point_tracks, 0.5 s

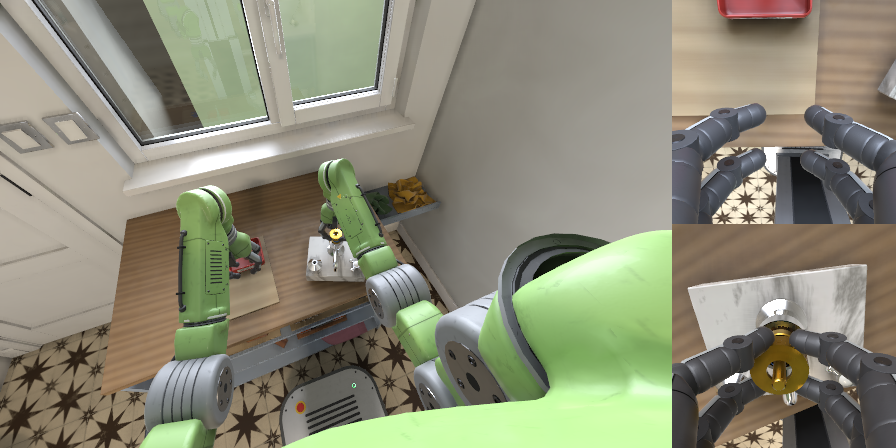R 3 33 806, 0 60 80, 99 9 -7, 9, tips 21 -14 143, 18 12 144, -18 14 145, -18 -20 145. L -254 119 678, 0 59 80, 95 -26 19, 26, tips 18 21 147, 18 -21 147, -18 -21 147, -18 21 147. Base. Camera 807, 0 -59 -81
0: (336.0, 209.7, 0.710)
1: (331.5, 232.6, 0.807)
2: (340.3, 233.5, 0.805)
3: (0.021, -0.014, 0.143)
4: (0.018, 0.012, 0.144)
5: (-0.018, 0.014, 0.145)
6: (-0.018, -0.020, 0.145)
10: (227.9, 243.3, 0.581)
11: (251.6, 263.7, 0.682)
12: (234.7, 268.6, 0.673)
13: (0.018, 0.021, 0.147)
14: (0.018, -0.021, 0.147)
15: (-0.018, -0.021, 0.147)
16: (-0.018, 0.021, 0.147)
base: (0.000, 0.000, 0.000)

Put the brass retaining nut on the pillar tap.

0: (336.0, 214.0, 0.724)
1: (332.8, 236.1, 0.821)
2: (338.8, 236.6, 0.820)
3: (0.018, 0.004, 0.135)
4: (0.018, -0.017, 0.127)
5: (-0.018, -0.017, 0.127)
6: (-0.018, 0.014, 0.127)
10: (227.9, 243.3, 0.581)
11: (251.6, 263.8, 0.682)
12: (234.7, 268.6, 0.673)
16: (-0.018, 0.020, 0.147)
